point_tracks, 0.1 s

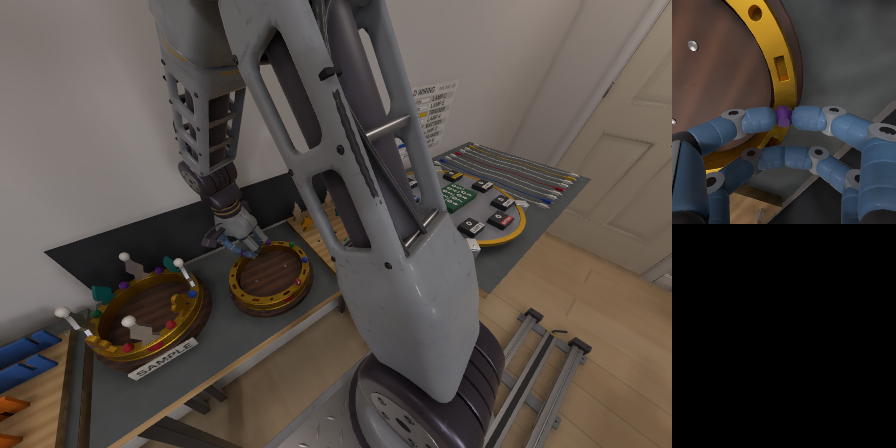R -240 71 619, 3 69 72, -94 -23 25, 10, tips 18 -13 130, 18 14 130, -18 6 130, -18 -5 131. Camera 487, 0 -76 -65
0: (232.4, 218.2, 0.532)
1: (252.7, 250.3, 0.615)
2: (243.4, 247.5, 0.623)
3: (0.018, -0.013, 0.130)
4: (0.018, 0.014, 0.130)
5: (-0.018, 0.006, 0.130)
6: (-0.018, -0.005, 0.131)

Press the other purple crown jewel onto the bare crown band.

0: (232.4, 218.6, 0.533)
1: (252.8, 250.6, 0.616)
2: (243.4, 247.8, 0.624)
3: (0.018, -0.014, 0.130)
4: (0.018, 0.015, 0.130)
5: (-0.018, 0.007, 0.130)
6: (-0.018, -0.006, 0.131)
